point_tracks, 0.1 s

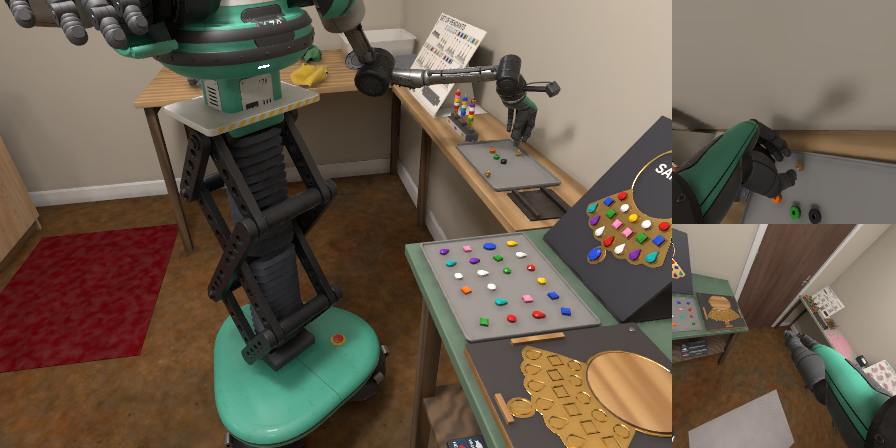R -222 -162 393, 4 83 55, 70 37 -61, 30, tips 55 104 74, 27 143 97, 5 153 102, -18 145 97, -40 123 85. L 497 -229 1188, 4 84 54, -70 41 -58, 20, tips 15 -29 124, 21 -64 126, 4 -64 125, -12 -65 122, -28 -67 109. Base. Camera 1334, -4 -84 -55
0: (29.5, -128.4, 0.327)
1: (77.5, 39.2, 0.409)
2: (96.9, 45.7, 0.378)
3: (0.055, 0.104, 0.074)
4: (0.027, 0.143, 0.097)
5: (0.005, 0.153, 0.102)
6: (-0.018, 0.145, 0.097)
7: (-0.040, 0.123, 0.085)
10: (527.7, 93.9, 1.123)
11: (515.4, 140.4, 1.176)
12: (522.2, 136.0, 1.199)
13: (0.015, -0.029, 0.124)
14: (0.021, -0.064, 0.126)
15: (0.004, -0.064, 0.125)
16: (-0.012, -0.065, 0.122)
17: (-0.028, -0.067, 0.109)
base: (0.000, 0.000, 0.000)

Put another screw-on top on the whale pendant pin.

0: (29.4, -128.5, 0.327)
1: (77.4, 39.0, 0.409)
2: (96.7, 45.5, 0.378)
5: (0.005, 0.153, 0.101)
6: (-0.018, 0.144, 0.098)
10: (527.4, 97.2, 1.126)
11: (515.4, 143.4, 1.180)
12: (521.8, 138.9, 1.203)
16: (-0.012, -0.064, 0.122)
